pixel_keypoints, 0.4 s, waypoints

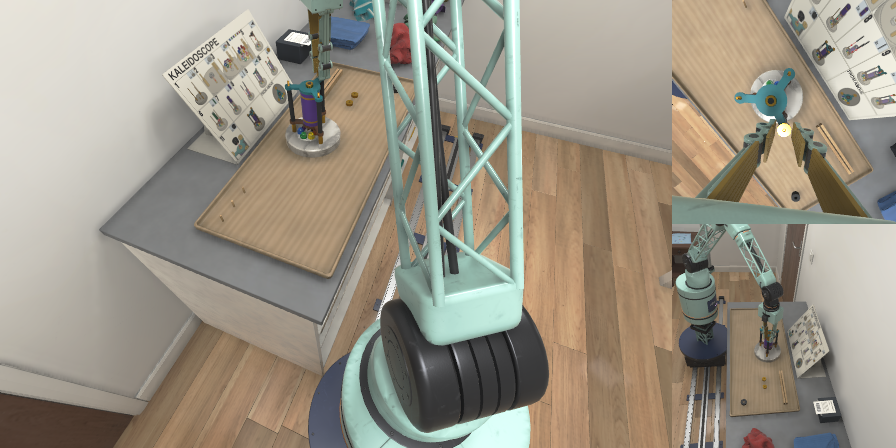R -42 -449 919, 0 57 82, -41 -75 52, 33. Base. Camera 718, 0 -57 -82

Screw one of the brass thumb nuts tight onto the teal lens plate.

R483197500492269507477261493 B500500500
